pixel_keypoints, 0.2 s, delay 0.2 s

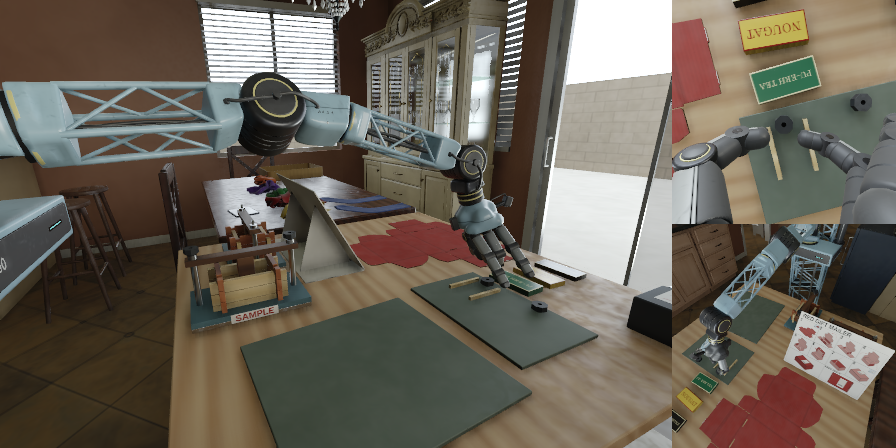R 398 98 884, 36 88 30, 12 27 -95, 33, tips 0 -29 158, 30 125 157, 0 27 161, -30 125 157. Base. Camera 439, -4 -96 -29

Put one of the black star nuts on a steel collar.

R640501501645555501656567501t500500500i500500500m500500500r500500501 B500500500
